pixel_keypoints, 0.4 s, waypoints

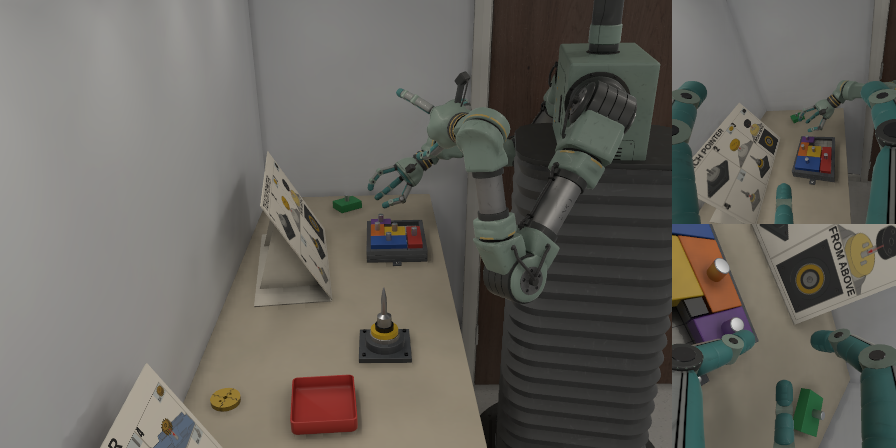R 128 -85 1877, -78 63 5, -50 -67 55, 58, tips 0 -38 146, 32 18 146, -32 19 146. L 196 -224 1328, -26 -28 92, 90 -40 13, 142, tips 0 82 147, 71 -41 147, -71 -41 147. Base. Camera 799, -5 -91 -40

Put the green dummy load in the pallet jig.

R559398580536444583525425580t500501500i500500500m500500500 L616352501 B500500500
